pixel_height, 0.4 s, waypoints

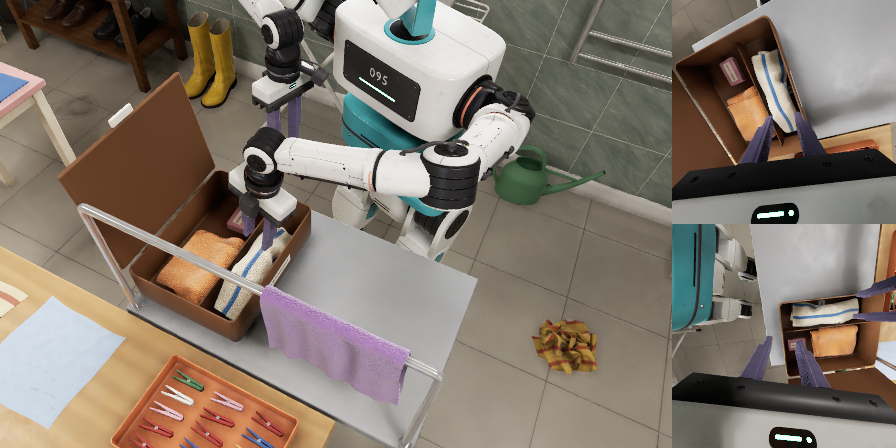R -82 786 823, -2 100 -7, -65 -7 -75, 44. L -128 865 625, -14 99 4, 78 13 -62, 40. Base. Camera 1066, 3 79 61, 100 -4 0

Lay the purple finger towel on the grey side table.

R280140307491494503504 L292235245487530497506 B500500500
